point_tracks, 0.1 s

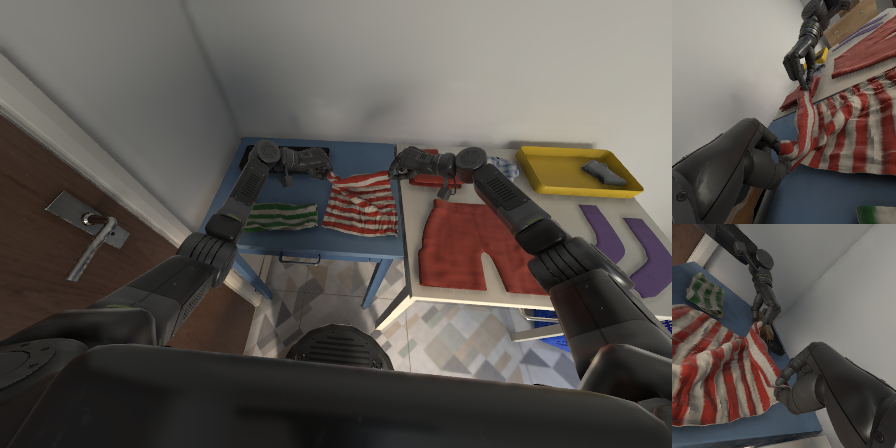R 183 -157 722, -35 20 91, -79 -59 -18, 0, tips 15 38 124, 19 52 125, 7 45 62, -11 43 55, -22 42 51. L -30 -159 753, 36 36 86, -83 55 12, 0, tips 14 -44 122, 17 -53 124, 7 -45 62, -10 -43 56, -22 -42 51. Base. Head 5 55. Camera 1373, 0 -54 -84
0: (417.5, 156.5, 0.612)
1: (394.2, 176.0, 0.723)
2: (389.6, 172.2, 0.720)
3: (0.015, 0.038, 0.124)
4: (0.019, 0.052, 0.125)
5: (0.007, 0.045, 0.062)
6: (-0.011, 0.043, 0.055)
7: (-0.022, 0.042, 0.051)
10: (309.6, 153.4, 0.650)
11: (323.6, 177.6, 0.755)
12: (328.5, 174.2, 0.752)
13: (0.014, -0.044, 0.122)
14: (0.017, -0.053, 0.124)
15: (0.007, -0.045, 0.062)
16: (-0.010, -0.043, 0.056)
17: (-0.022, -0.042, 0.051)
base: (0.000, 0.000, 0.000)
head: (0.087, 0.958)

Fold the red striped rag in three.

0: (417.5, 157.5, 0.611)
1: (394.1, 176.9, 0.722)
2: (389.5, 173.1, 0.719)
3: (0.017, 0.054, 0.118)
4: (0.019, 0.039, 0.119)
5: (0.006, 0.045, 0.062)
6: (-0.011, 0.044, 0.055)
10: (308.7, 151.7, 0.654)
11: (323.5, 178.2, 0.753)
12: (328.1, 174.3, 0.752)
13: (0.020, -0.070, 0.107)
14: (0.023, -0.024, 0.107)
15: (0.006, -0.045, 0.063)
17: (-0.021, -0.041, 0.051)
